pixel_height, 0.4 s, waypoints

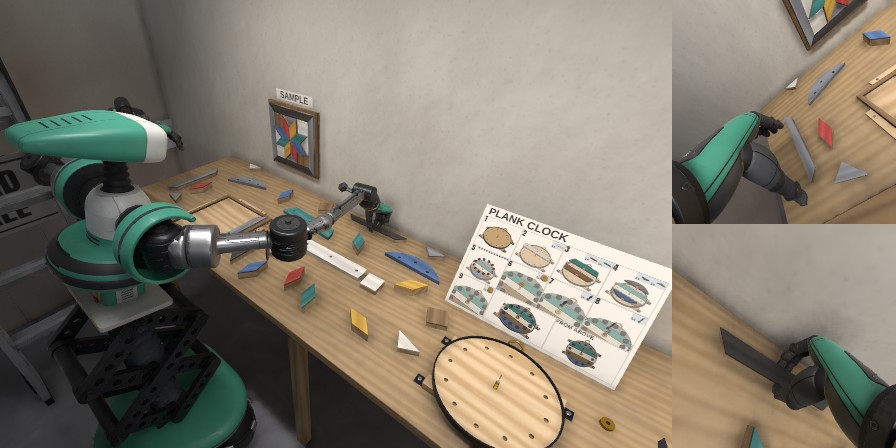R 154 741 1058, -1 100 0, 64 1 77, 25, tips 15 30 124, 23 70 125, 6 71 125, -10 43 56, -22 41 51. L -665 577 1327, 0 100 0, -65 0 -76, 96, tips 15 12 123, 21 -106 124, 4 -106 125, -13 -107 122, -28 -104 102. Base. Camera 764, 1 57 82, 100 -2 0

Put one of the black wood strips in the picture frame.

R370219060500500500485t501509498i500496499m500497499r500500500l500500500 L167151187500500499500
